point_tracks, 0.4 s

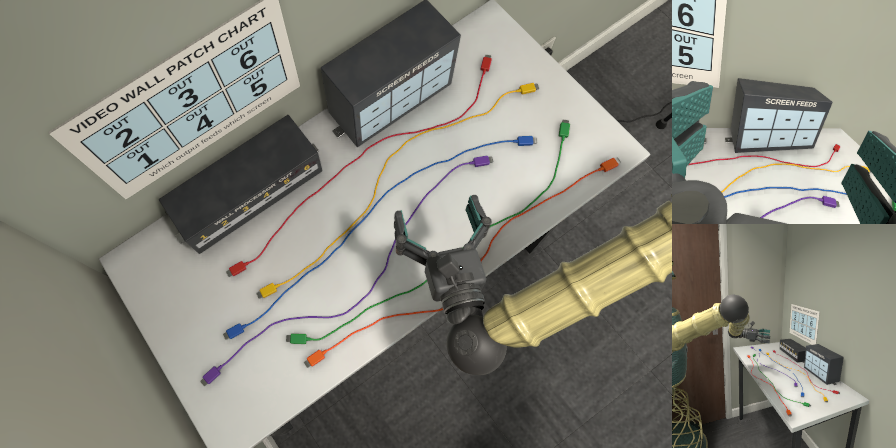R 163 -24 965, -20 -88 43, 98 -21 3, 112. Base. Camera 1185, -8 -32 -94
0: (454.0, 275.5, 0.913)
1: (394.4, 216.9, 0.963)
2: (472.0, 200.6, 0.967)
base: (0.000, 0.000, 0.000)

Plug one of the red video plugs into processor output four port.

0: (416.9, 261.2, 0.929)
1: (347.9, 217.5, 0.974)
2: (418.3, 187.3, 0.991)
